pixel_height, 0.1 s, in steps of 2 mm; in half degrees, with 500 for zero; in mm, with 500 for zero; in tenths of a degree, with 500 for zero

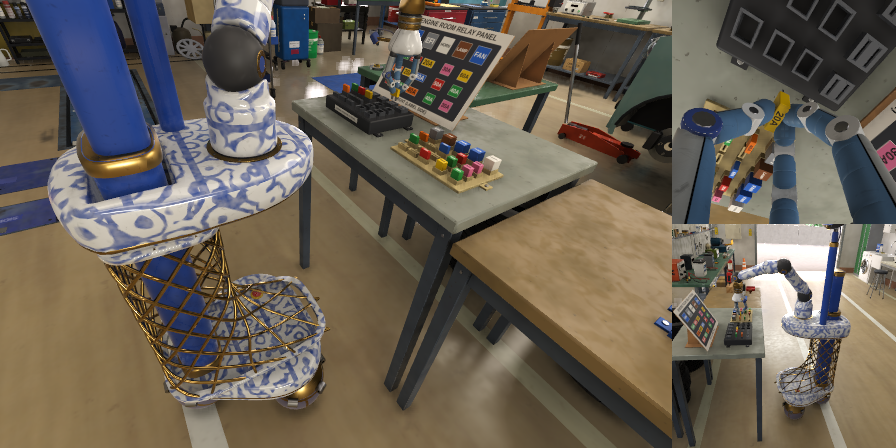R 196 277 966, 0 100 0, 85 0 53, 2, tips 0 -16 145, 5 3 146, -5 3 146. Base. Camera 1254, 4 63 77, 100 -7 0

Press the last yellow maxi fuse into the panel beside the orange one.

R384082488500500501529t500526484i468482469m532482470 B500500500
